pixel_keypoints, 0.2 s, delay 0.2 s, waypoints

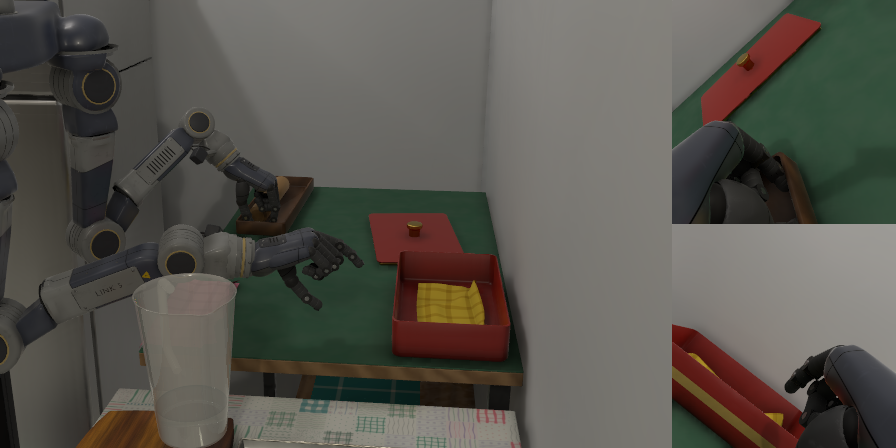R -1 87 1293, 71 63 33, 69 -71 -13, 51, tips 15 2 125, 15 92 125, 6 44 74, -10 40 66, -21 39 60. L -154 -3 1747, 9 95 31, -99 4 15, 13, tips 14 -27 125, 15 -67 126, 7 -44 74, -10 -40 66, -21 -39 60. Base. Camera 590, 0 -95 -32

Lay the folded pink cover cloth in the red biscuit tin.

R443510500481609500515559500t500500500i500500500m500500501r500500500l500500500 L413419482414505482428503482t503499500i500499500m500500500l500500500 B501500500
